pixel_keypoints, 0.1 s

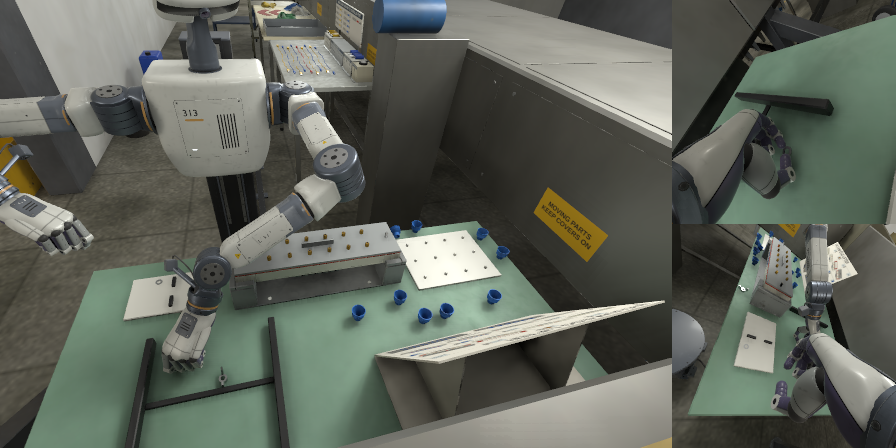R -547 52 687, -6 76 65, 99 11 -5, 10, tips 18 29 106, 18 65 108, 7 44 74, -10 40 66, -22 39 59. L -309 288 706, -5 76 65, 43 -57 70, 3, tips 18 -33 106, 19 -58 107, 6 -44 70, -10 -40 62, -21 -40 56. Base. Camera 690, 5 -76 -65

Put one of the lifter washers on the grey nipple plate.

R207467500231535500243537500i500500500m500499499r500500500l501500500 L340653500358695497352704504t500497499i501504498m500500497r500500497l500500499
